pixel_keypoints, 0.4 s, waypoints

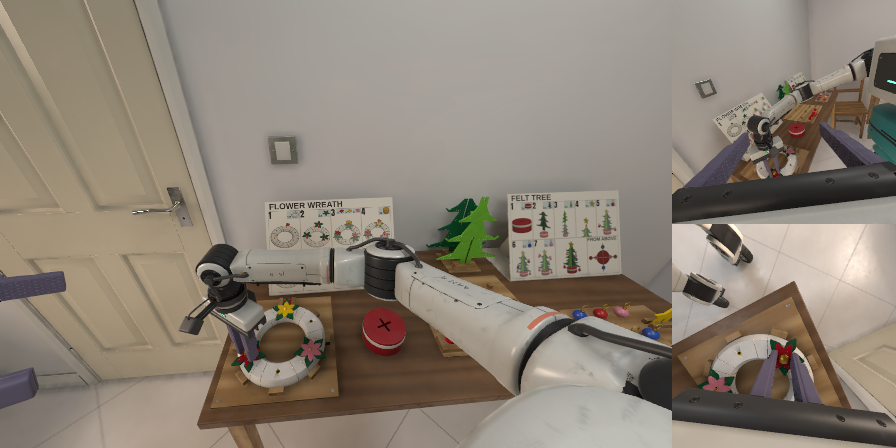R -209 298 557, 0 86 50, -86 -25 44, 25. L -294 99 231, 76 -5 65, 60 42 -68, 128. Base. Head -36 30. Camera 1365, 0 -87 -50

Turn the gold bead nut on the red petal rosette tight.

R400636500421682529401691472 L064739495 B500500500 E500500
